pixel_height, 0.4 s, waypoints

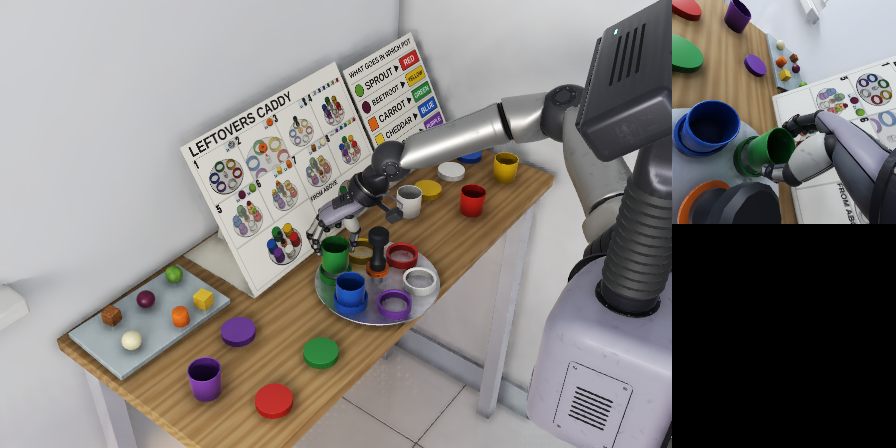R -5 877 1061, 0 100 0, -100 0 -5, 43, tips 12 12 104, 20 68 105, 6 68 105, -9 36 47. Base. Camera 950, 0 61 79, 100 0 0

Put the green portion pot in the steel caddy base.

R335254055500500500486t504533490i498481496m499483496r500501500 B500500500
